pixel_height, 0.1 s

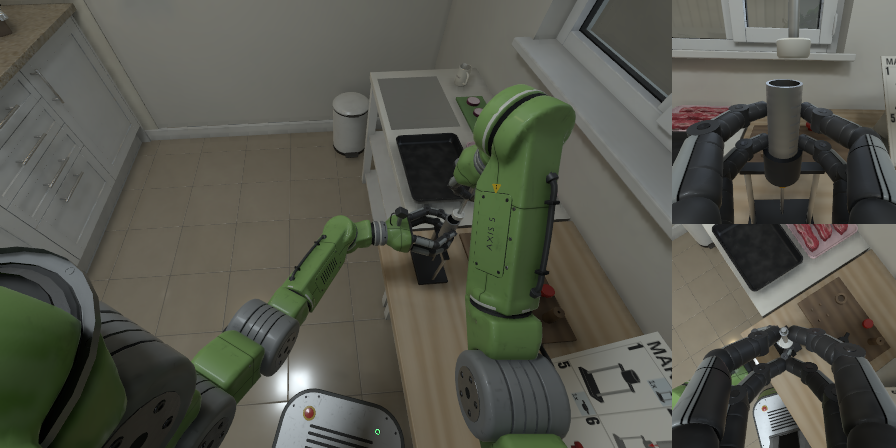R 260 438 386, 23 87 44, 89 0 -46, 4, tips 19 -9 146, 18 11 146, -18 7 146, -18 -5 146. L 266 617 406, 100 0 5, 5 1 -100, 26, tips 18 20 146, 18 -22 146, -18 -21 146, -18 21 145. Base. Camera 818, 0 82 57, 100 0 0

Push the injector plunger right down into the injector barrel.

R470190372497499501496t500506498i500491497m500492497r500508496 L445229201500500500486t500488496i500518494m500518493r500483494 B500500500
